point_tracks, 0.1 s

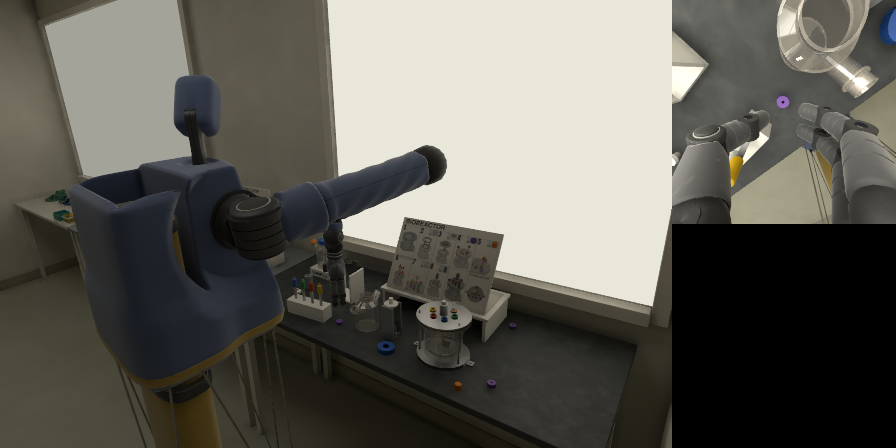R 9 294 1708, 7 95 32, 7 31 -95, 36, tips 0 -30 176, 15 28 178, -15 29 178. Base. Camera 954, -6 -94 -33
0: (335.1, 269.8, 1.670)
1: (336.7, 294.2, 1.734)
2: (337.8, 301.0, 1.681)
3: (0.000, -0.030, 0.176)
4: (0.015, 0.028, 0.178)
5: (-0.015, 0.029, 0.178)
base: (0.000, 0.000, 0.000)

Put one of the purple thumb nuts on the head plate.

0: (334.8, 274.8, 1.677)
1: (336.0, 298.7, 1.743)
2: (337.8, 305.7, 1.689)
5: (-0.015, 0.028, 0.178)
